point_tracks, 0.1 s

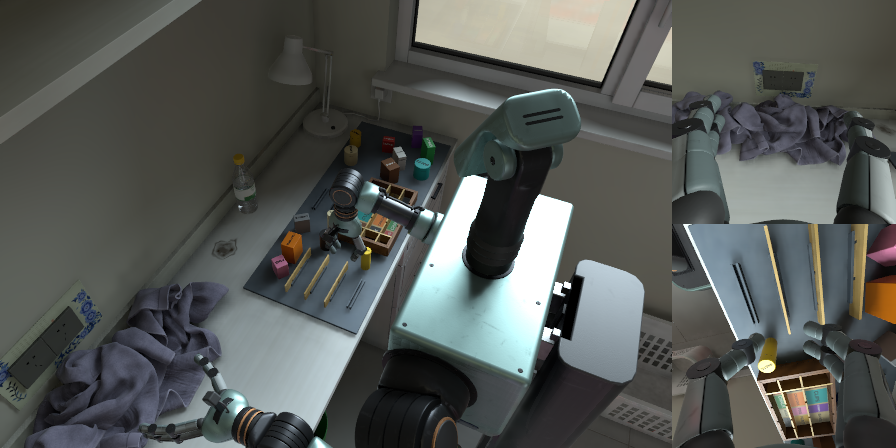R 23 74 1398, -1 68 73, -82 -43 39, 41, tips 0 -30 145, 12 29 147, -12 29 146. L -286 306 932, -88 -18 44, 44 -67 60, 126, tips 0 75 145, 12 -74 147, -12 -74 147. Base. Camera 1210, -1 -67 -74
0: (344.6, 220.0, 1.310)
1: (353.1, 255.7, 1.386)
2: (334.3, 245.5, 1.410)
3: (0.000, -0.030, 0.145)
4: (0.012, 0.029, 0.147)
5: (-0.012, 0.029, 0.146)
10: (228.2, 416.8, 0.880)
11: (199.6, 359.8, 0.976)
12: (149.0, 430.7, 0.889)
13: (0.000, 0.075, 0.145)
14: (0.012, -0.074, 0.147)
15: (-0.012, -0.074, 0.147)
base: (0.000, 0.000, 0.000)

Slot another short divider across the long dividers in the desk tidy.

0: (341.0, 232.8, 1.307)
1: (349.5, 266.3, 1.388)
2: (329.8, 256.6, 1.407)
3: (0.000, -0.029, 0.145)
5: (-0.012, 0.028, 0.146)
10: (228.3, 417.1, 0.880)
11: (199.6, 360.0, 0.976)
12: (149.0, 430.9, 0.889)
